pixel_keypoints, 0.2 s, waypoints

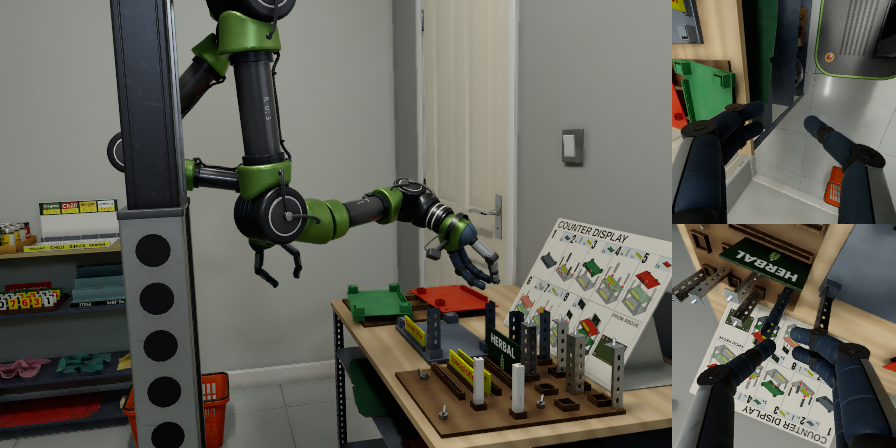R 312 112 1190, 58 81 6, -44 25 86, 15, tips 0 -17 145, 12 15 146, -12 15 146. L -131 135 1480, 40 90 16, -91 41 -7, 42, tips 0 30 146, 12 -29 147, -12 -29 147. Base. Camera 474, -3 -99 -14

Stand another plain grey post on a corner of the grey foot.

R622524480669578493662576491t500501500i500500500m500500500 L429514500436585500460568500t500500500i500500500m500500500 B500500500
